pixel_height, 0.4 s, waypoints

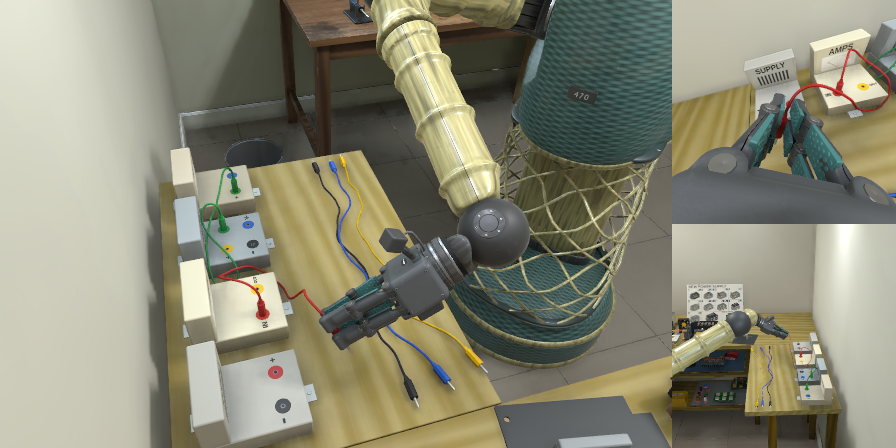R 5 563 413, -82 52 -22, 3 43 90, 11. Base. Camera 688, 0 68 73, 100 0 0

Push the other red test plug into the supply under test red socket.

R306325135531485559489 B500500500
